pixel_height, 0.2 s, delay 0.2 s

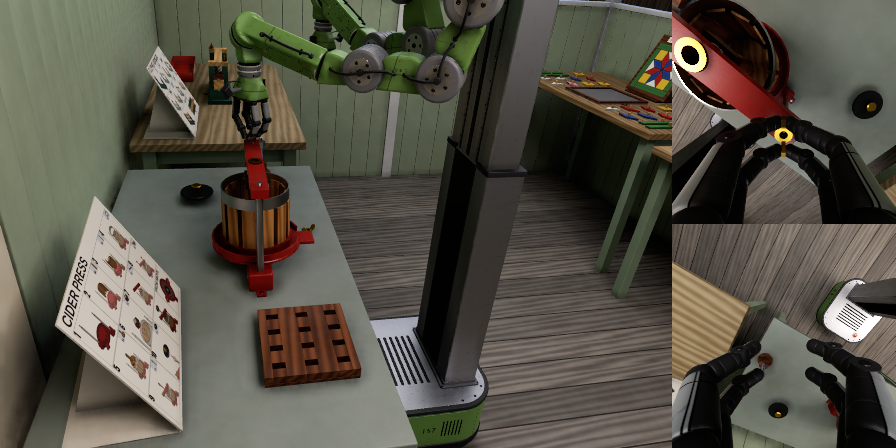R -28 420 1815, 0 100 0, 68 0 -73, 50, tips 18 -33 146, 18 33 146, -18 33 147, -18 -33 146. L -197 462 1313, 1 100 -1, -78 1 63, 0, tips 18 6 146, 18 -8 147, -18 -8 146, -18 7 146. Base. Camera 765, 3 48 88, 100 -6 0

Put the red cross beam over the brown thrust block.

R320075345500500500501t500500500i500500500m500500500r500500500 L250130308500500501500t500487494i500520490m500517491r500484492 B500500500
